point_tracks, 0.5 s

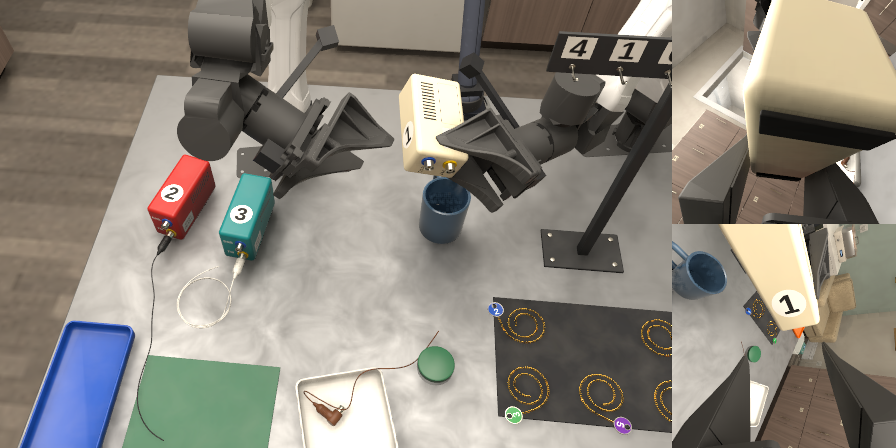R 40 -90 774, 81 53 23, 42 -25 -87, 75. L 124 -92 790, -82 35 -44, -28 43 86, 50. Camera 850, -1 -57 -82
0: (285.9, 91.3, 0.745)
1: (350.9, 161.7, 0.815)
2: (387.1, 133.9, 0.732)
10: (503.4, 121.4, 0.843)
11: (424.0, 163.2, 0.820)
12: (447.3, 133.3, 0.760)

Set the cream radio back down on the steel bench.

0: (299.1, 38.9, 0.786)
1: (371.8, 107.9, 0.833)
2: (399.4, 58.7, 0.754)
10: (503.4, 121.4, 0.843)
11: (424.8, 162.2, 0.818)
12: (446.4, 134.4, 0.762)
